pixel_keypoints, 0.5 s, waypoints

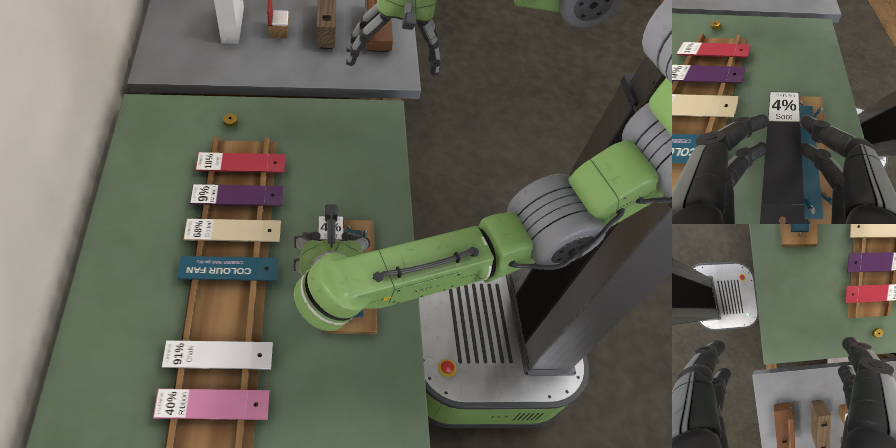R 100 -293 1053, -12 62 78, -99 -9 -8, 126, tips 18 -74 147, 18 74 147, -18 74 147, -18 -74 147. L -8 39 987, -2 -18 98, 100 2 2, 34, tips 18 25 146, 18 -25 146, -18 -27 147, -18 27 147. Base. Camera 931, 3 -55 -84

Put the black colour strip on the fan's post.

R570158500596257500515243500r500500500 L505560502521533502486533502t500500500i500500500m500520494r500480494 B500500500
